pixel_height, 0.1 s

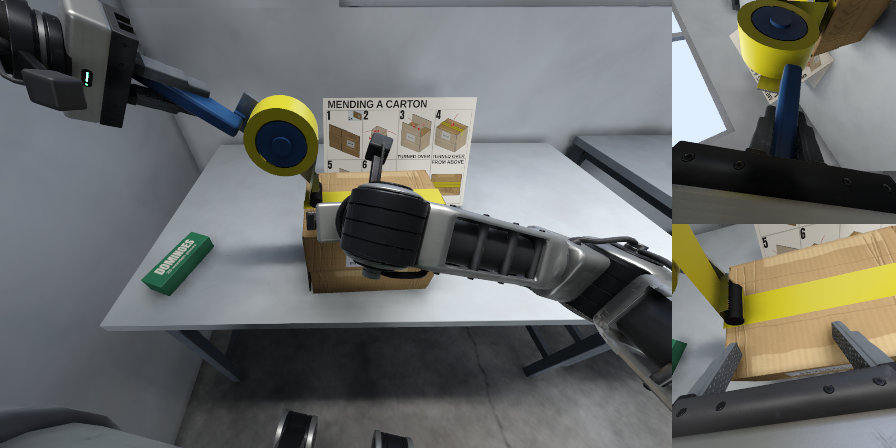R 26 281 290, -6 67 74, 100 0 8, 110. L -194 114 353, 60 51 61, -63 77 -2, 22. Base. Head 10 46. Camera 490, 0 72 70, 100 0 0

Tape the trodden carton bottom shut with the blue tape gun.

R351221198498500499501 L173101371500500500478 B500500500
